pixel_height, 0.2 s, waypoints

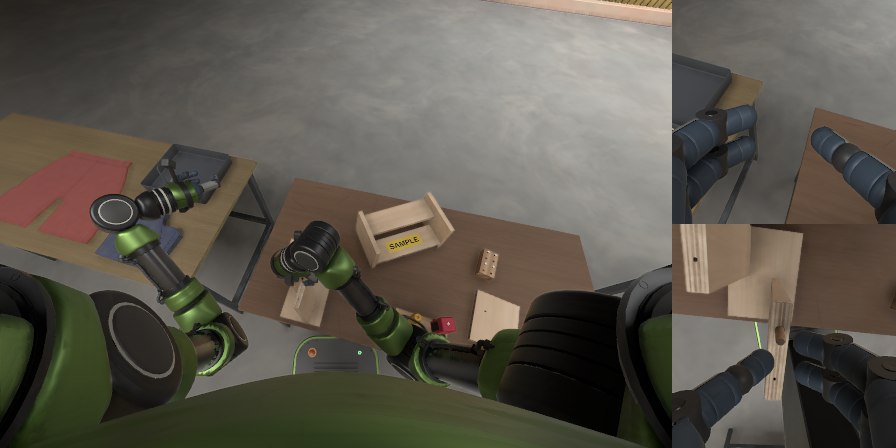R -93 643 198, 7 100 3, 100 -6 -3, 13, tips 0 -15 146, 12 15 146, -12 14 146. L -370 530 450, 0 51 86, 100 0 0, 36, tips 0 27 145, 12 -26 147, -12 -26 147. Base. Head 0 60. Camera 1013, 0 87 50, 100 0 0

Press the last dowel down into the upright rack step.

R301277370500500500499t500500500i500500500m500500500 L203177483500500500501t500501500i500500500m500500500 B500500500 E499500
